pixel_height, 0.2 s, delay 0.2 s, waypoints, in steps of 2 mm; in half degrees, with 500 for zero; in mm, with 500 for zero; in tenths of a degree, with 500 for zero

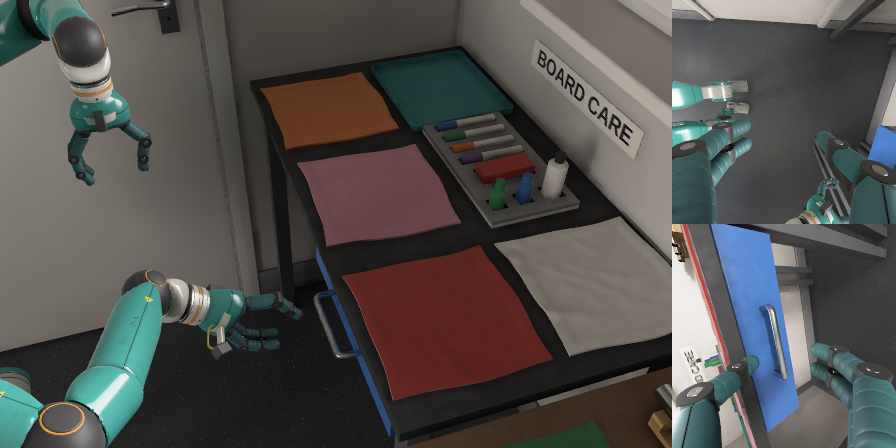R -97 861 685, 79 57 20, -57 82 -5, 56, tips 0 -36 146, 12 37 147, -12 37 147. L -384 692 892, -1 100 0, 95 1 31, 72, tips 0 45 146, 12 -44 147, -12 -44 147. Base. Camera 1622, -1 68 73, 100 1 0

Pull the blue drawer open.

R294320375496487490487t500508499i500494500m500494500 L115167465501500500501t500500500i500500500m500500500 B500500500
